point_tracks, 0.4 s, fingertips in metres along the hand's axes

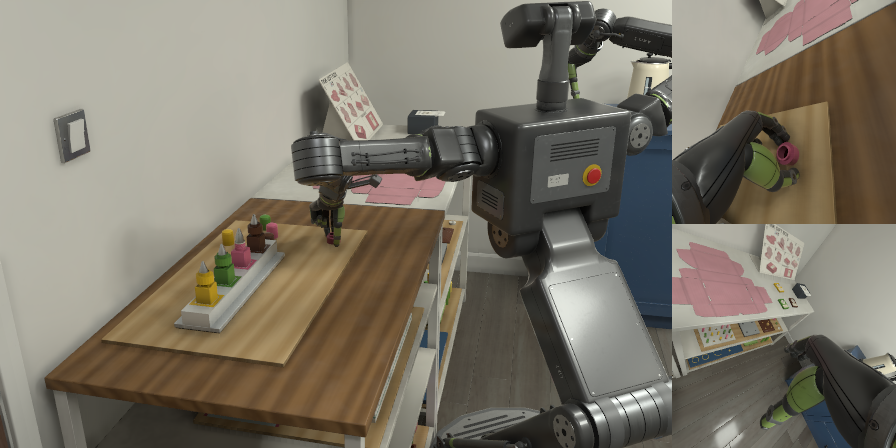R 624 -353 1931, 3 93 36, -34 -33 88, 96, tips 15 -12 123, 21 106 124, 4 106 125, -13 107 122, -28 104 102. L -6 32 1792, 3 93 37, 24 36 -90, 44, tips 15 -17 124, 23 -76 125, 6 -76 125, -10 -40 66, -22 -39 59. Base. Camera 707, -3 -93 -36
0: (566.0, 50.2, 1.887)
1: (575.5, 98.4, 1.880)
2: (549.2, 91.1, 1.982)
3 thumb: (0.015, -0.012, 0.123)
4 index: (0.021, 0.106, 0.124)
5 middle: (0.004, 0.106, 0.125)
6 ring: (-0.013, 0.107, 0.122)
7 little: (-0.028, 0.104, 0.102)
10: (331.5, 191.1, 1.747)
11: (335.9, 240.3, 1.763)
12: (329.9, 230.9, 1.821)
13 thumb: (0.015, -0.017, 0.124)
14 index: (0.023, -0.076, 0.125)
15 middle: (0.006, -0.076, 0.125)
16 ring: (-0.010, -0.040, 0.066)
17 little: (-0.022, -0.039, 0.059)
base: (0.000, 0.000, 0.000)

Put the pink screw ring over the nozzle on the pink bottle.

10: (331.3, 191.2, 1.748)
11: (335.0, 239.3, 1.771)
12: (330.4, 232.0, 1.816)
13 thumb: (0.015, -0.023, 0.124)
14 index: (0.023, -0.068, 0.125)
15 middle: (0.006, -0.069, 0.125)
17 little: (-0.021, -0.040, 0.060)
